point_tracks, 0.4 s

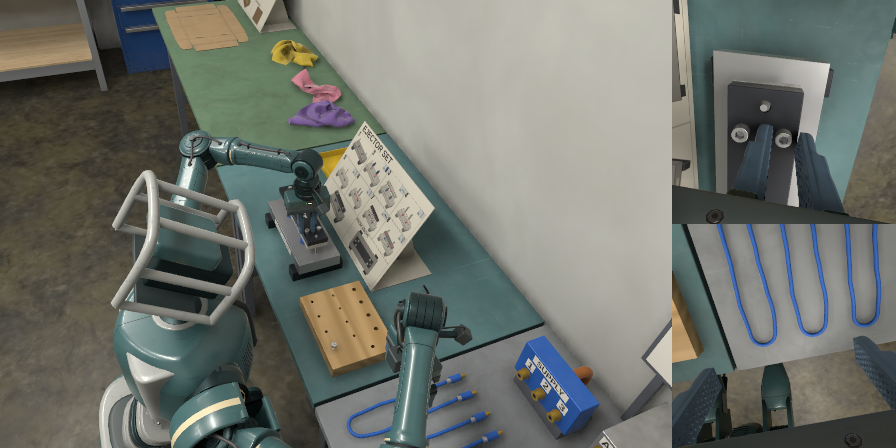R 130 294 1004, -5 73 69, 40 64 -66, 110. L -78 10 1438, -5 73 68, -96 15 -23, 20. Base. Camera 1140, 5 -73 -68
0: (414.5, 343.6, 0.921)
1: (388.9, 352.5, 1.046)
2: (422.4, 410.9, 0.961)
10: (306.3, 192.2, 1.356)
11: (298.5, 227.9, 1.433)
12: (313.2, 225.6, 1.442)
base: (0.000, 0.000, 0.000)

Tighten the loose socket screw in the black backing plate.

0: (414.5, 343.6, 0.921)
1: (388.9, 352.5, 1.046)
2: (422.4, 410.8, 0.961)
10: (306.3, 192.3, 1.356)
11: (302.6, 231.4, 1.425)
12: (309.2, 222.1, 1.452)
